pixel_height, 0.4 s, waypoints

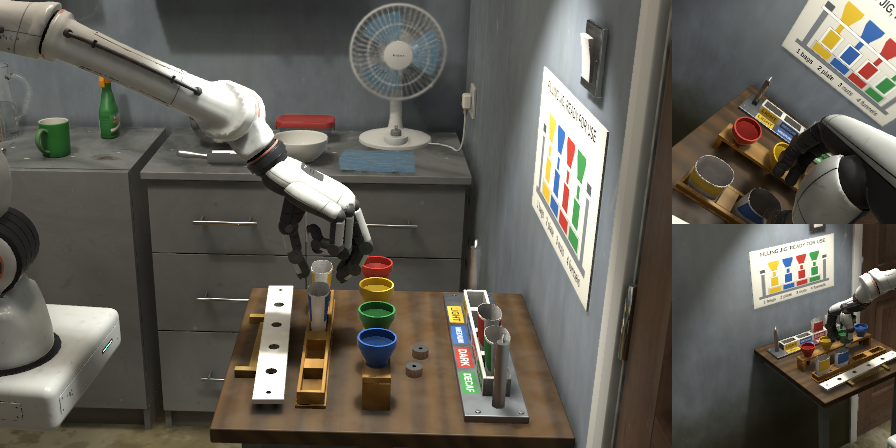R -17 568 1308, 1 100 0, 100 -1 -4, 41, tips 21 35 176, 34 98 178, 9 98 178, -14 57 94, -30 56 84. Base. Camera 694, 0 35 94, 100 -1 0

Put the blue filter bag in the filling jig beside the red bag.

R317271116500500501501t500500500i500499500m500500500r500500500l500500500 B500500500
